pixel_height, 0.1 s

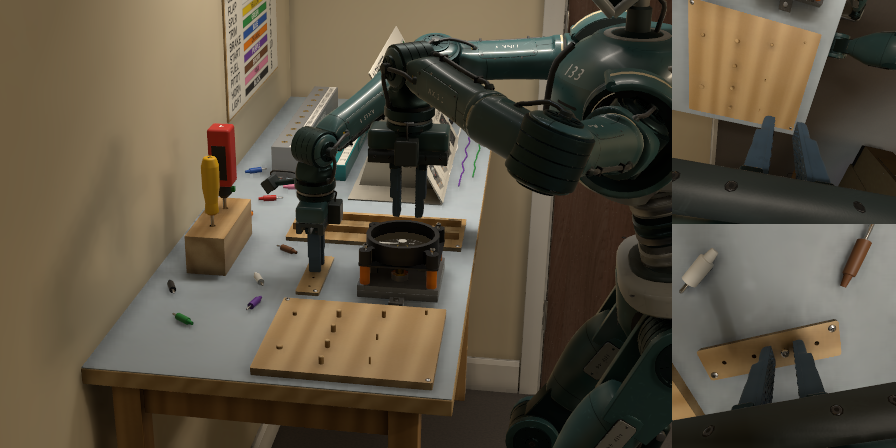R -38 799 1767, 1 100 1, 17 -1 98, 21. L 100 591 1493, 0 100 0, 99 0 -16, 21. Base. Camera 809, 0 38 92, 100 1 0

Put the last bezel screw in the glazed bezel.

R315260010500500500479 L407206218 B500500500
